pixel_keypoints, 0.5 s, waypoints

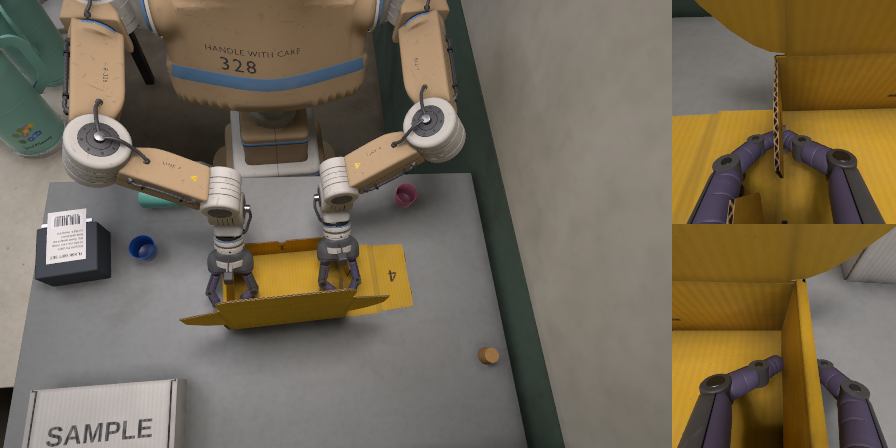R -224 178 918, -5 89 46, -99 1 -15, 13, tips 0 -8 141, 0 21 147. L 10 163 953, 5 94 33, -99 10 -14, 0, tips 0 4 144, 0 -9 146. Base. Camera 960, 10 -35 -93

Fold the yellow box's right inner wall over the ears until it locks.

R386552481399619484387621486t500500500i500500499 L501534508499607506508605506t500472481i500545465 B500500500
